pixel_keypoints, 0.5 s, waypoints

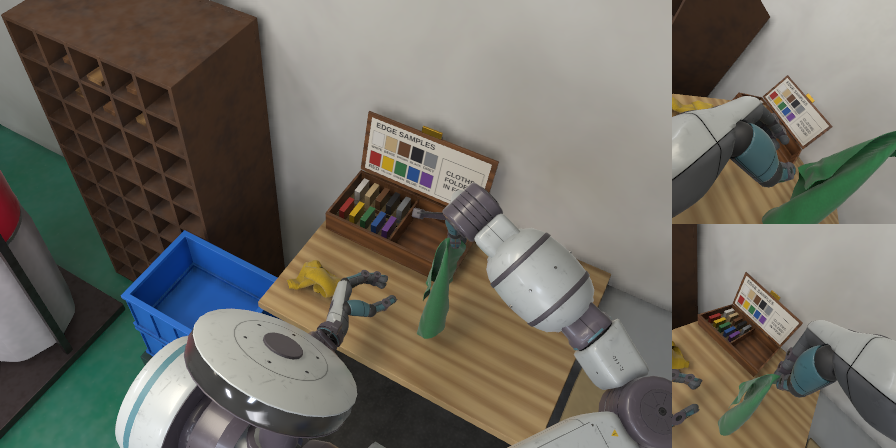R 264 30 1447, 1 64 77, 29 -74 61, 0, tips 20 49 154, 31 61 154, 7 61 154. L 117 161 1587, 92 -15 36, 35 72 -60, 36, tips 21 -30 153, 30 -86 155, 6 -86 155. Base. Camera 1524, -1 -64 -77

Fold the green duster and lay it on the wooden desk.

R626465500t506535485i497479490m500489494 L516635479563618491547592491t500500500i500500499m500500500 B500500500
